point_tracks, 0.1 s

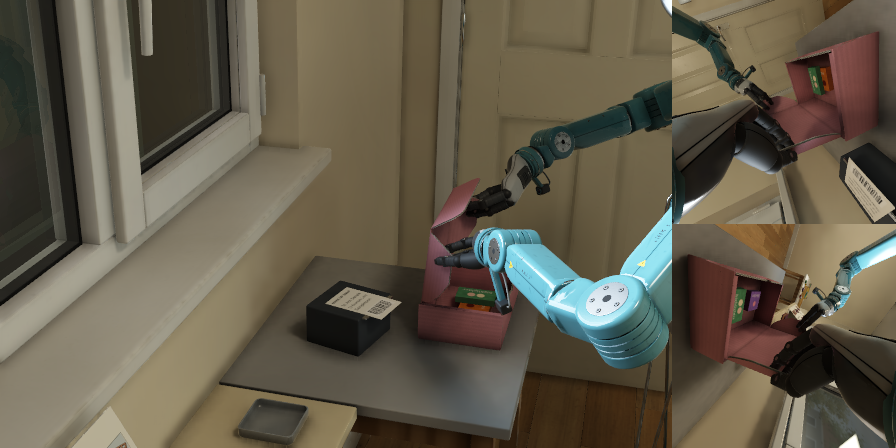R 261 -32 1919, -90 38 20, -3 39 -92, 0, tips 15 37 123, 26 47 123, 4 54 125. L 190 60 1706, -75 20 63, -56 33 -76, 0, tips 15 -36 123, 20 -48 123, 5 -52 126. Base. Camera 890, 0 -92 -39
0: (526.3, 182.5, 1.896)
1: (468.1, 204.6, 1.928)
2: (469.0, 208.5, 1.910)
3: (0.015, 0.037, 0.123)
4: (0.026, 0.047, 0.123)
5: (0.004, 0.054, 0.125)
10: (503.7, 244.8, 1.630)
11: (441.5, 259.4, 1.698)
12: (447.0, 255.4, 1.713)
13: (0.015, -0.036, 0.123)
14: (0.020, -0.048, 0.123)
15: (0.005, -0.052, 0.126)
base: (0.000, 0.000, 0.000)

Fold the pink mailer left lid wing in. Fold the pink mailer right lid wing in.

0: (527.9, 186.2, 1.884)
1: (468.9, 205.5, 1.923)
2: (469.0, 209.3, 1.905)
3: (0.019, 0.059, 0.114)
4: (0.020, 0.036, 0.117)
5: (0.005, 0.045, 0.120)
10: (506.9, 243.3, 1.640)
11: (442.4, 259.0, 1.699)
12: (446.9, 254.7, 1.715)
13: (0.018, -0.057, 0.114)
14: (0.020, -0.039, 0.118)
15: (0.005, -0.040, 0.119)
